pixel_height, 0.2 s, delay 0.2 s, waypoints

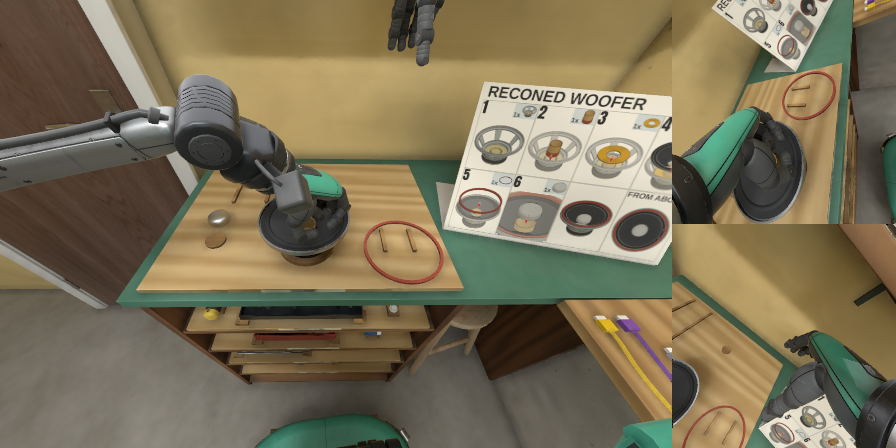R 105 52 409, 0 100 0, -11 0 99, 96, tips 15 -12 123, 21 106 124, 4 106 125, -13 107 122, -28 104 102. L -18 278 249, 0 100 -3, -77 -2 -64, 8, tips 17 -30 106, 18 -63 107, 7 -44 73, -10 -40 66, -21 -39 59. Camera 378, 2 72 70, 100 -2 0

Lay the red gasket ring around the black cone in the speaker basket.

R407046326500500500500 L363248064500503505497t500499502i500499500m500500501r500499500l501500500
